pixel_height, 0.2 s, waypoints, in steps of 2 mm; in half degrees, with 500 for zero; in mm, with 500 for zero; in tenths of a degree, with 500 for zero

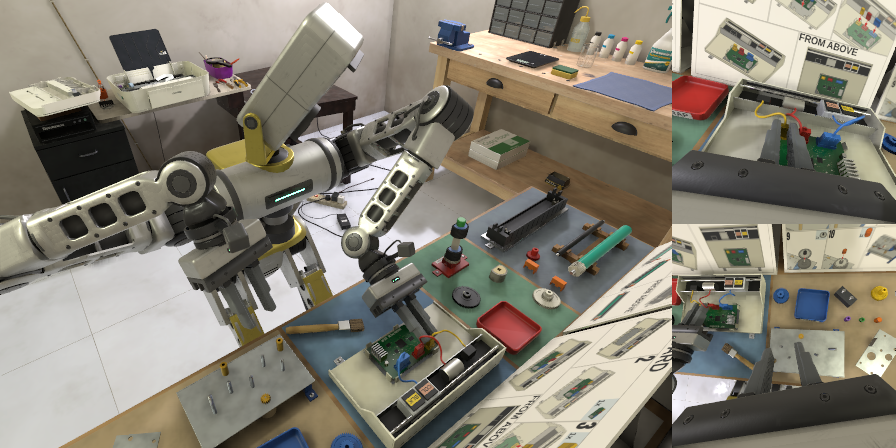R -107 464 385, 37 88 -29, -62 0 -79, 30. L 169 608 456, 55 38 -74, -80 0 -60, 11. Base. Camera 1503, 1 62 78, 100 -1 0

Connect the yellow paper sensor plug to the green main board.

R256310519 L426333448500500500489 B500500500
